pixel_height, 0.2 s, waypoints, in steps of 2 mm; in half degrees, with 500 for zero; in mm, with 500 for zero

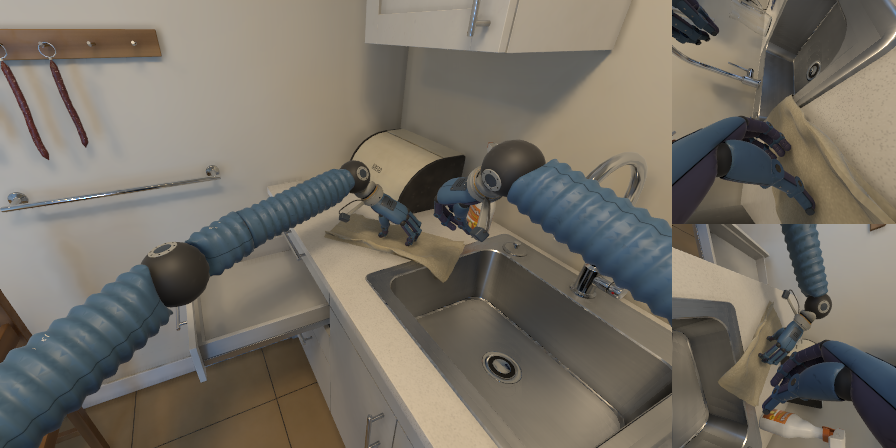R 276 370 610, 39 85 36, -67 0 74, 18, tips 15 25 144, 23 58 142, 6 58 142, -11 58 138. L 174 531 810, 21 92 33, -88 4 47, 69, tips 14 1 142, 22 -83 142, 6 -83 142, -11 -84 138. Camera 1457, 0 51 86, 100 0 0

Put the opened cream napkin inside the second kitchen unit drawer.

R461225543500500500499t499499500i500500500m500500500r500500500 L393238460500500500500t501501500i501499500r500500500
